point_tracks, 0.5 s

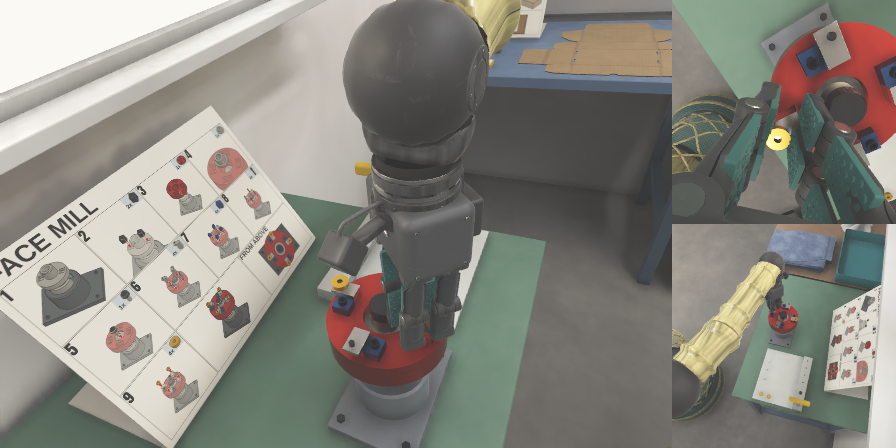R 79 87 409, 13 78 61, -29 -56 78, 18. Base. Camera 522, -14 -78 -61
0: (416.0, 214.5, 0.335)
1: (427.8, 330.0, 0.394)
2: (409.9, 300.7, 0.423)
base: (0.000, 0.000, 0.000)

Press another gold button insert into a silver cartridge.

0: (416.6, 224.8, 0.341)
1: (423.8, 329.9, 0.406)
2: (414.3, 314.3, 0.422)
